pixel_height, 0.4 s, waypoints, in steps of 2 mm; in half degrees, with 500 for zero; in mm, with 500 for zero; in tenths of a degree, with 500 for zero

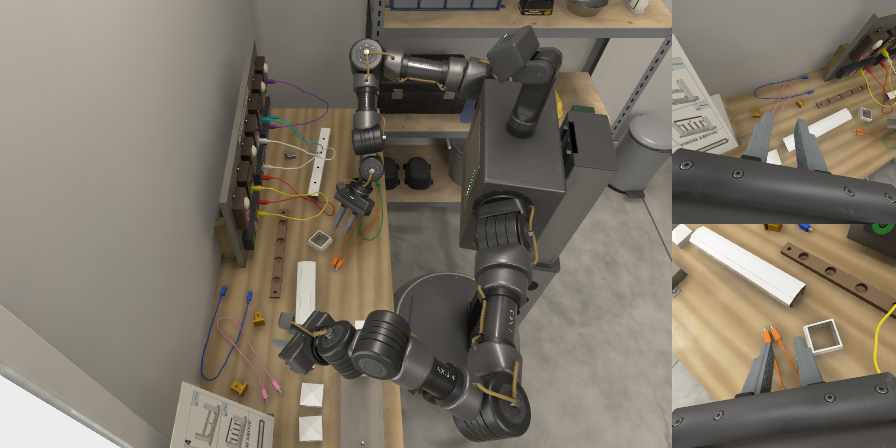R 12 1206 859, -42 77 -48, -76 0 65, 26. L -105 925 391, -57 71 41, 58 0 81, 26. Base. Camera 2101, 0 81 59, 100 0 0

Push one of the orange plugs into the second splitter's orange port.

R340232436499495501500 L284336588 B500500500
